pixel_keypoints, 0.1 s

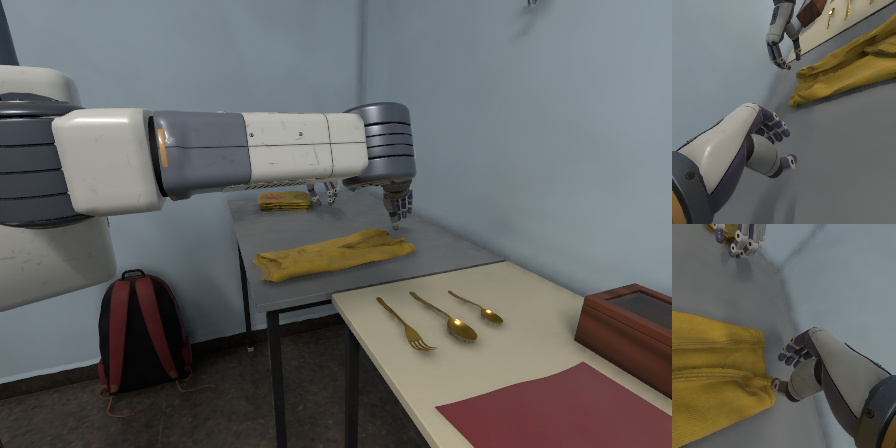R 163 -9 937, 21 84 51, 8 -53 84, 29, tips 15 25 124, 21 69 126, 4 69 125, -13 69 121, -28 71 109. L -37 -74 1125, 25 91 32, -87 7 49, 29, tips 15 -25 124, 21 -69 126, 4 -69 125, -13 -69 121, -27 -71 109. Camera 1142, 0 -95 -31

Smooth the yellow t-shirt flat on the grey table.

R553436494559503494558489494t500500500i500500500m500500500r500500500l500500500 L478413500483466498493464502t500500500i500500500m500499500l500500500
